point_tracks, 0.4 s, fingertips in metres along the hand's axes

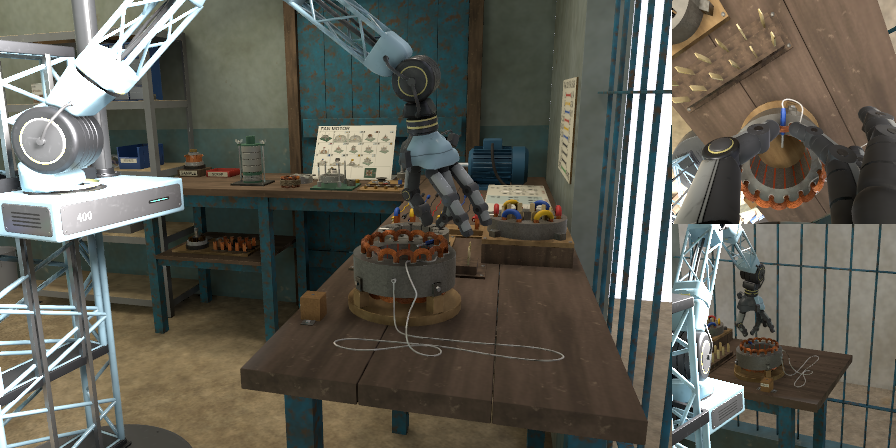R 199 -15 1123, 17 93 31, 63 14 -76, 12, tips 0 -18 176, 30 103 172, 0 17 178, -30 105 171. Base. Camera 406, -3 -97 -22
0: (425.6, 158.7, 1.086)
1: (426.7, 214.8, 1.136)
2: (438.8, 216.9, 1.111)
3 thumb: (0.000, -0.018, 0.176)
4 index: (0.030, 0.103, 0.172)
5 middle: (0.000, 0.017, 0.178)
6 ring: (-0.030, 0.105, 0.171)
base: (0.000, 0.000, 0.000)

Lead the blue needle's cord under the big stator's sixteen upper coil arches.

0: (416.4, 167.5, 1.083)
1: (413.4, 226.7, 1.115)
2: (425.4, 228.2, 1.091)
3 thumb: (0.000, -0.019, 0.176)
4 index: (0.030, 0.124, 0.158)
6 ring: (-0.030, 0.123, 0.158)
